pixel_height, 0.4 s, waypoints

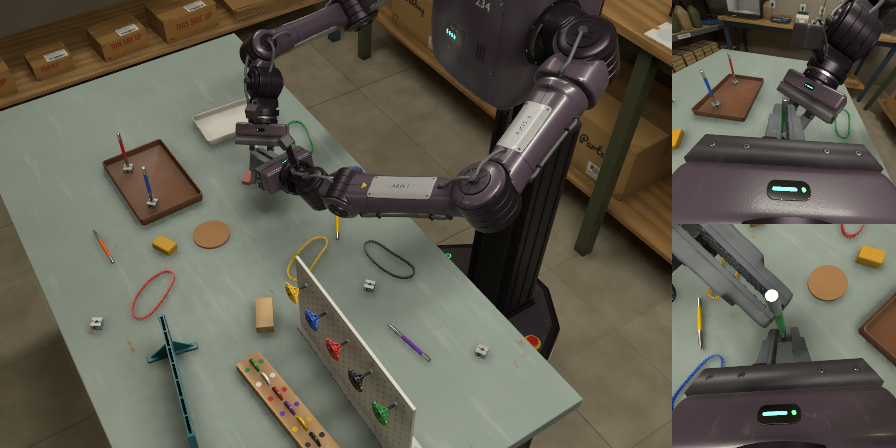R -179 1128 1194, -6 77 -64, -100 0 9, 19. L -173 1047 1181, -60 26 76, 78 0 62, 6. Base. Camera 1191, -1 73 68, 100 1 0

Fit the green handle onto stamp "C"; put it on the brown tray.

R260177067499500500481 L259154145499500500517 B500500500
